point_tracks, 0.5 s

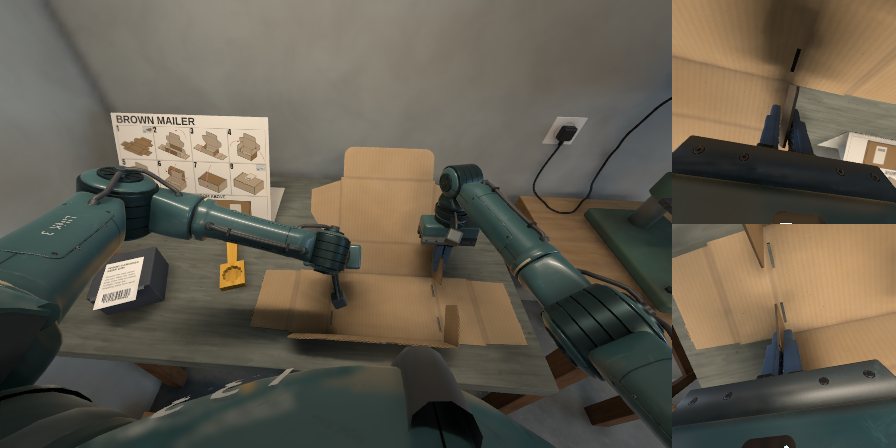R 234 95 642, -2 85 53, -100 -5 5, 2. L -2 81 657, 4 17 98, -100 -6 5, 12. Base. Head 15 46. Camera 588, 0 -70 -72
0: (448.9, 219.6, 0.578)
1: (441.7, 264.5, 0.641)
2: (431.9, 264.0, 0.642)
10: (331.1, 254.2, 0.539)
11: (327.3, 256.8, 0.658)
12: (340.7, 257.6, 0.656)
base: (0.000, 0.000, 0.000)
head: (0.266, 0.801)

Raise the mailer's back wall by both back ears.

0: (448.7, 219.6, 0.578)
1: (440.9, 264.4, 0.642)
2: (432.0, 263.9, 0.643)
10: (330.5, 253.1, 0.524)
11: (323.0, 255.6, 0.644)
12: (344.7, 257.1, 0.641)
